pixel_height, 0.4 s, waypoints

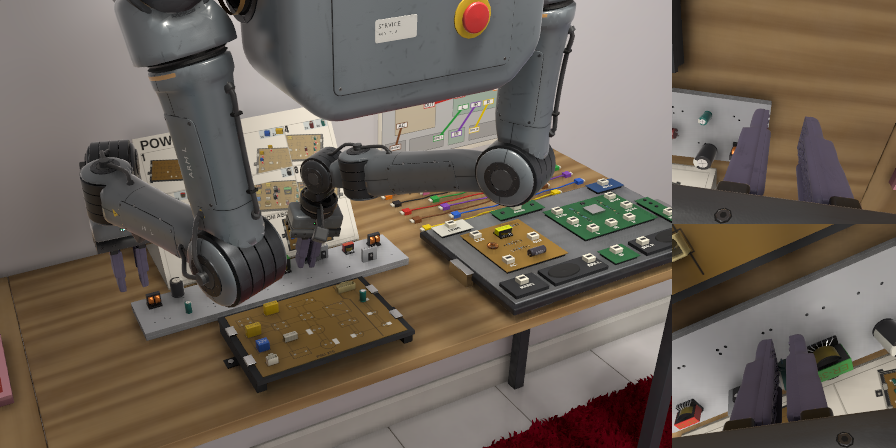R -76 792 1289, -21 97 15, -94 -16 -29, 11. L -350 697 1081, -1 100 0, -91 0 -41, 25. Base. Camera 840, -1 49 87, 100 2 0

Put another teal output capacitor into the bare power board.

R292243097569466553489 L179249167500521500500 B500500500
